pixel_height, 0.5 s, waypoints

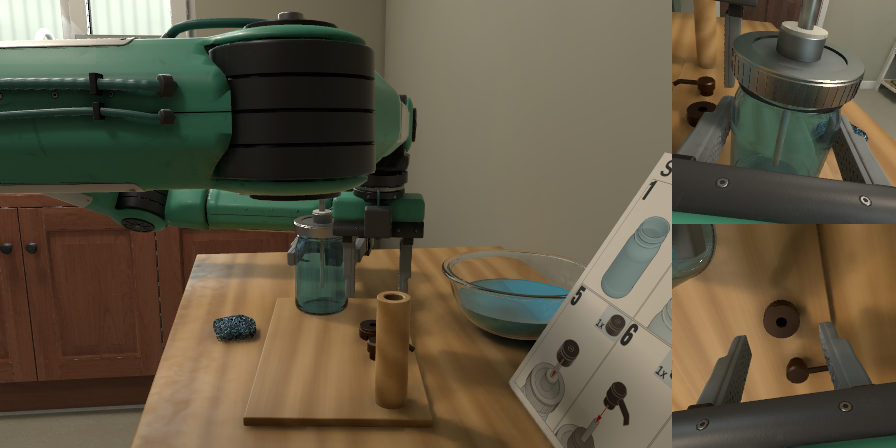R 54 266 749, 0 100 0, 100 0 -8, 56. L -19 257 847, -23 11 -97, -97 0 23, 76. Base. Camera 343, 0 24 97, 100 -1 0

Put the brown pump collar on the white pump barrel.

R375297062500498500500 L321258085500500500490 B500500500
